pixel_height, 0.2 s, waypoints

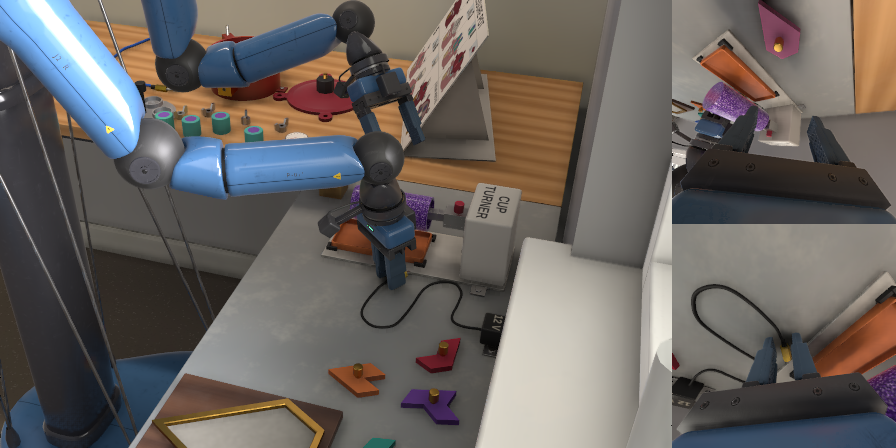R 85 804 1032, 12 99 7, -48 0 88, 24. L 108 690 1255, 35 77 -53, 83 0 56, 70. Base. Camera 820, 0 57 82, 100 0 0

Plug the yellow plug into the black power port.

R390273017500500500476 L398142130
